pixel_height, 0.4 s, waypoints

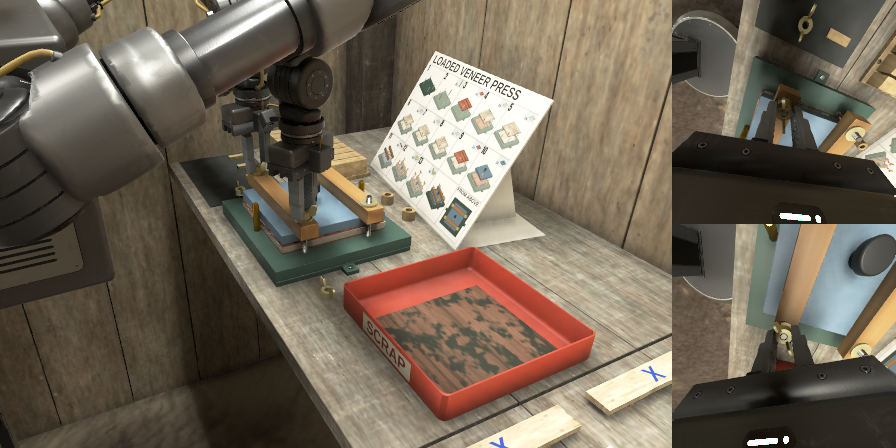R -51 408 807, 0 100 0, 55 0 83, 21. L -149 408 998, 1 100 0, 81 -1 59, 21. Base. Camera 488, 0 47 88, 100 0 0

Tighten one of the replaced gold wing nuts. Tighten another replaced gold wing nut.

R303209079500511500479 L256163081500510500479 B500500500
